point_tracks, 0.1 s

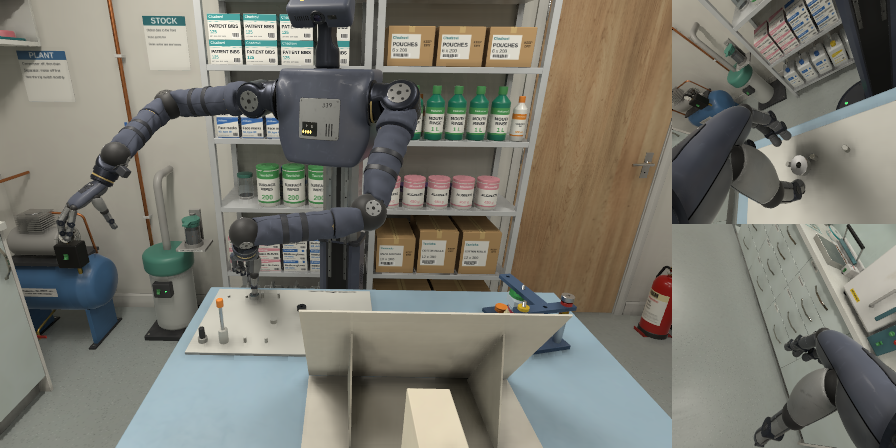R -680 19 1108, -1 93 37, -70 25 -67, 96, tips 15 -12 123, 21 106 124, 4 106 125, -13 107 122, -28 104 102. L -228 165 1104, -1 93 36, 25 35 -90, 51, tips 15 -13 124, 24 -80 126, 6 -80 125, -10 -41 66, -21 -40 59. Base. Camera 615, 1 -93 -37
0: (80.4, 188.3, 1.064)
1: (112.4, 224.6, 1.147)
2: (65.9, 235.6, 1.069)
3: (0.015, -0.012, 0.123)
4: (0.021, 0.106, 0.124)
5: (0.004, 0.106, 0.125)
6: (-0.013, 0.107, 0.122)
7: (-0.028, 0.104, 0.102)
10: (249.8, 243.0, 1.061)
11: (253.4, 289.2, 1.072)
12: (251.8, 276.6, 1.136)
13: (0.015, -0.013, 0.124)
14: (0.024, -0.080, 0.126)
15: (0.006, -0.080, 0.125)
16: (-0.010, -0.041, 0.066)
17: (-0.021, -0.040, 0.059)
base: (0.000, 0.000, 0.000)

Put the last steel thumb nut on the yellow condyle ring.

0: (80.4, 188.3, 1.064)
1: (112.3, 224.6, 1.147)
2: (65.9, 235.6, 1.069)
10: (249.8, 244.2, 1.061)
11: (253.3, 290.1, 1.074)
12: (251.8, 277.9, 1.136)
13: (0.015, -0.016, 0.124)
14: (0.024, -0.077, 0.126)
15: (0.006, -0.077, 0.125)
16: (-0.010, -0.041, 0.065)
17: (-0.022, -0.040, 0.058)
